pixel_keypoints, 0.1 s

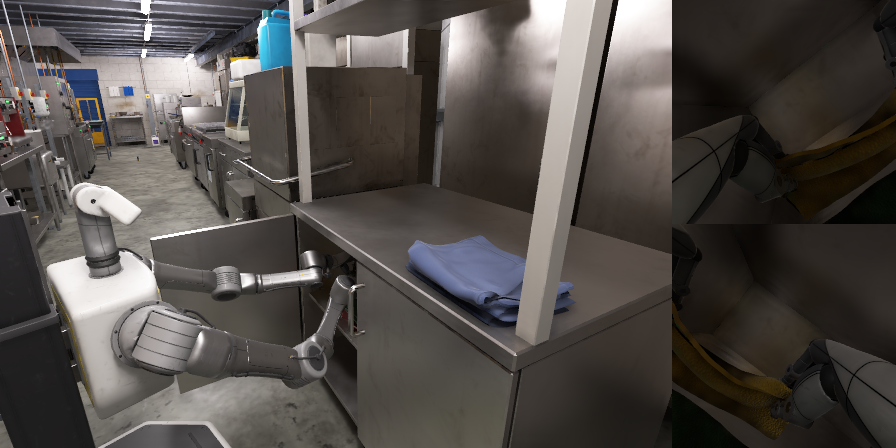R 200 265 1422, 54 63 56, 66 -73 19, 7, tips 15 32 135, 26 54 136, 4 56 138, -12 53 132. L 96 206 1601, 56 64 53, -68 72 -15, 3, tips 16 -35 135, 25 -54 136, 2 -54 136, -11 -51 131. Base. Camera 1280, -2 -95 -32

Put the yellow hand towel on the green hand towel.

R534580500548608500552604499t506543481i493479490m501485492r500499500 L504549499520575500521572499t505459482i495521490m503513493r500499500 B500500500
